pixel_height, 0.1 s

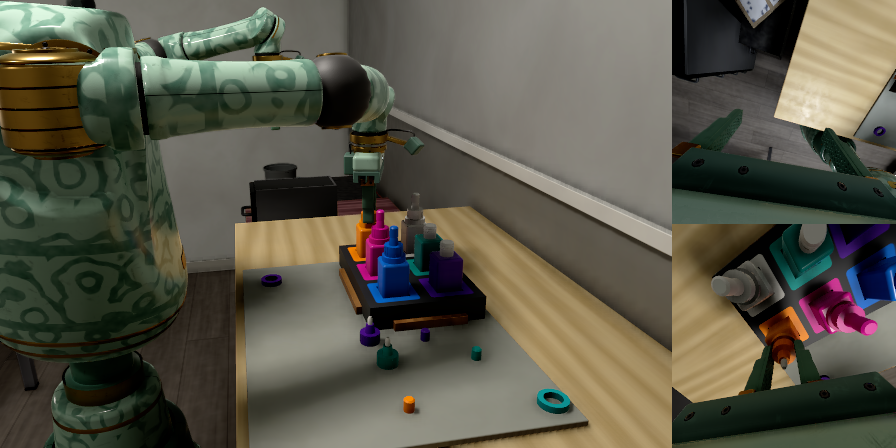R 57 320 981, 1 100 0, -15 0 -99, 29. L -158 196 1328, 1 100 0, 24 0 -97, 110. Base. Camera 449, -1 33 94, 100 2 0

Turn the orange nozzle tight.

R368212129500556500485 L271120253 B500500500
